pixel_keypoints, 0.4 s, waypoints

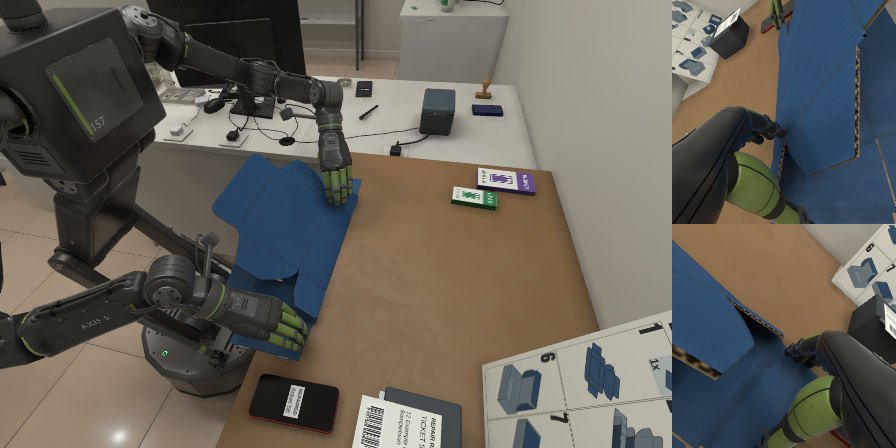R -123 201 642, 11 65 75, 99 -2 -12, 96, tips 15 -12 123, 21 106 124, 4 106 125, -12 107 122, -28 104 102. L -15 -96 859, 6 71 70, -11 -70 71, 96, tips 15 12 123, 19 -98 126, 4 -106 126, -13 -107 121, -28 -104 102. Base. Camera 609, -6 -69 -72

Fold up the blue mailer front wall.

R421618527408658522462662529t501517504i500500499m500476502r500500500l500500500 L491391507492431504497470514t500500501i499500500m500500500r500500500l500500500 B500500500
